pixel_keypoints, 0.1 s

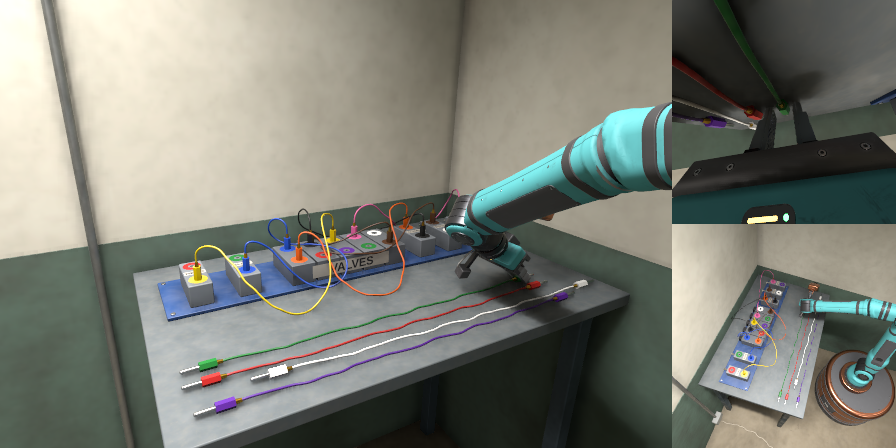R 414 113 1009, 65 54 53, -45 -29 84, 24. Base. Camera 452, 0 -95 -32

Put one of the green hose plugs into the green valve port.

R656535501688581501673569501 B500500500
